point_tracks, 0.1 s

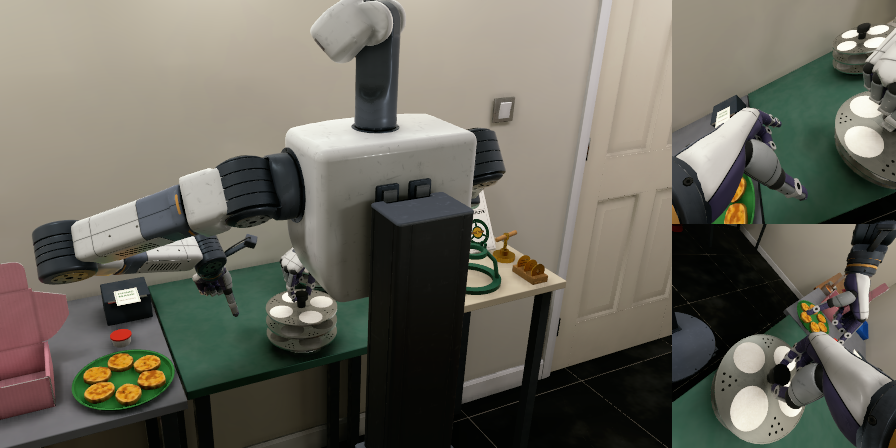R -87 175 1611, 0 92 40, -76 26 -60, 17, tips 14 25 124, 16 69 125, 7 45 62, -10 42 56, -22 42 51. L -260 183 1551, 23 85 48, 42 36 -84, 71, tips 15 12 123, 16 -106 124, 6 -44 74, -10 -40 66, -22 -39 60. Base. Camera 937, 1 -92 -39
0: (299.0, 249.6, 1.563)
1: (306.0, 290.5, 1.622)
2: (294.4, 295.2, 1.600)
3: (0.014, 0.025, 0.124)
4: (0.016, 0.069, 0.125)
5: (0.007, 0.045, 0.062)
6: (-0.010, 0.042, 0.056)
7: (-0.022, 0.042, 0.051)
10: (210.9, 258.2, 1.493)
11: (232.4, 308.0, 1.513)
12: (221.9, 290.6, 1.589)
13: (0.015, 0.012, 0.123)
14: (0.016, -0.106, 0.124)
15: (0.006, -0.044, 0.074)
16: (-0.010, -0.040, 0.066)
17: (-0.022, -0.039, 0.060)
base: (0.000, 0.000, 0.000)

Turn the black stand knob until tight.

0: (299.4, 249.8, 1.562)
1: (304.4, 292.4, 1.612)
2: (296.1, 293.7, 1.606)
3: (0.017, 0.042, 0.120)
4: (0.018, 0.052, 0.121)
6: (-0.011, 0.042, 0.056)
7: (-0.021, 0.041, 0.052)
10: (211.0, 258.2, 1.493)
11: (232.4, 308.0, 1.513)
12: (221.9, 290.7, 1.589)
13: (0.015, 0.011, 0.123)
16: (-0.010, -0.040, 0.065)
17: (-0.021, -0.039, 0.060)
